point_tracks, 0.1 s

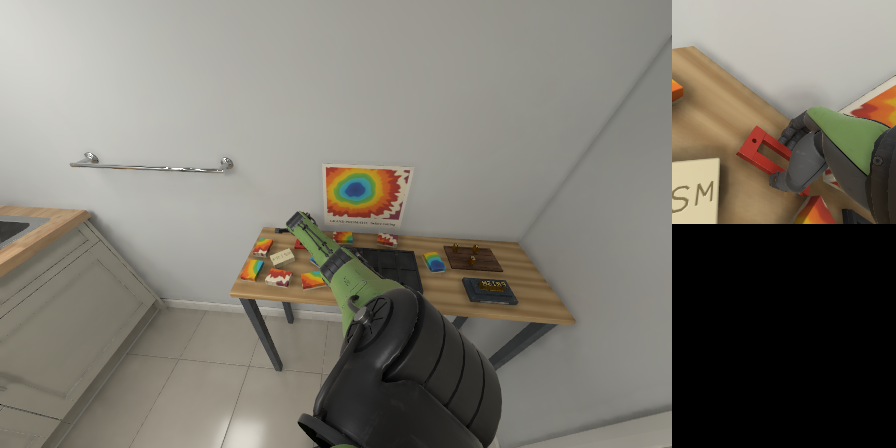R -114 82 959, 7 77 64, 11 -64 76, 44, tips 15 17 124, 24 76 125, 6 76 125, -10 40 60. Base. Head -60 40. Camera 696, 0 -76 -64
0: (303.8, 220.3, 0.883)
1: (306.8, 247.4, 0.935)
2: (309.8, 237.0, 0.984)
3: (0.015, 0.017, 0.124)
4: (0.024, 0.076, 0.125)
5: (0.006, 0.076, 0.125)
6: (-0.010, 0.040, 0.060)
base: (0.000, 0.000, 0.000)
head: (-1.045, 0.701)

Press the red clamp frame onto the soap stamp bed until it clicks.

0: (303.8, 220.1, 0.883)
1: (307.2, 246.0, 0.941)
2: (309.5, 238.0, 0.978)
3: (0.019, 0.058, 0.110)
4: (0.022, 0.051, 0.119)
5: (0.005, 0.056, 0.119)
6: (-0.010, 0.041, 0.057)
